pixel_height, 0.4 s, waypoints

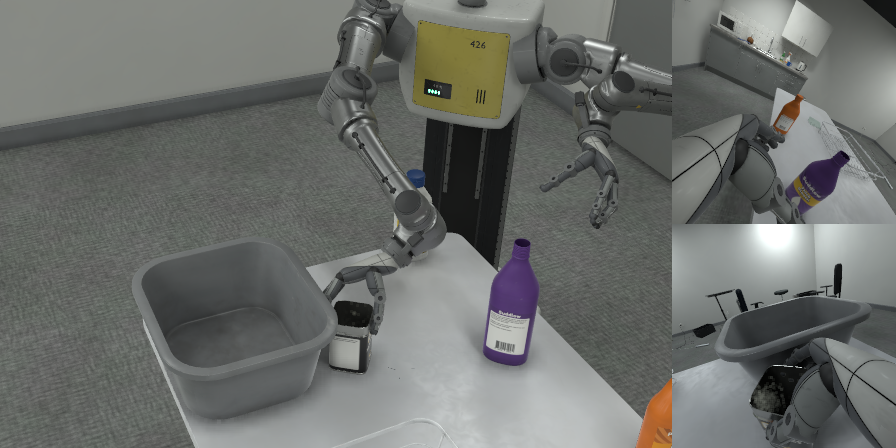R 47 1109 1334, -14 71 -69, -98 0 20, 68, tips 12 8 134, 25 92 135, 6 92 135, -11 92 131. L 467 940 1511, -70 49 -52, -64 -9 76, 104, tips 9 10 133, 25 -112 135, 6 -113 135, -11 -113 131. Camera 1200, 1 55 83, 100 -2 0

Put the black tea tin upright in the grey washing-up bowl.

R353318101500500500485t501524498i499488499m500492499r500497500 L569199261500500500500
